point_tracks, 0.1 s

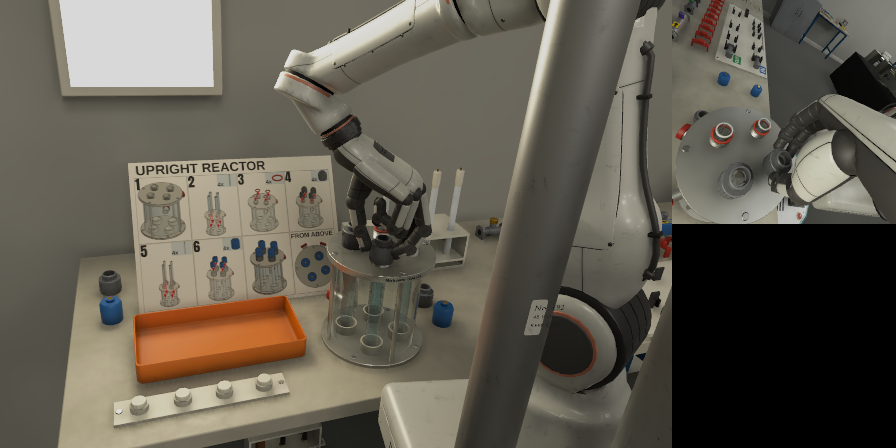R 78 32 925, -7 90 43, 99 12 -9, 32, tips 20 40 176, 34 94 178, 9 93 177, -14 57 85, -30 58 76. Base. Camera 642, 7 -90 -42
0: (389.4, 174.8, 0.874)
1: (365.9, 239.8, 0.928)
2: (396.8, 243.7, 0.923)
3: (0.020, 0.040, 0.176)
4: (0.034, 0.094, 0.178)
5: (0.009, 0.093, 0.177)
6: (-0.014, 0.057, 0.085)
7: (-0.030, 0.058, 0.076)
base: (0.000, 0.000, 0.000)

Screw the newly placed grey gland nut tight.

0: (389.8, 175.1, 0.877)
1: (372.3, 238.5, 0.938)
2: (391.3, 245.5, 0.919)
3: (0.026, 0.071, 0.166)
4: (0.032, 0.081, 0.174)
5: (0.009, 0.080, 0.172)
6: (-0.015, 0.058, 0.081)
7: (-0.030, 0.059, 0.073)
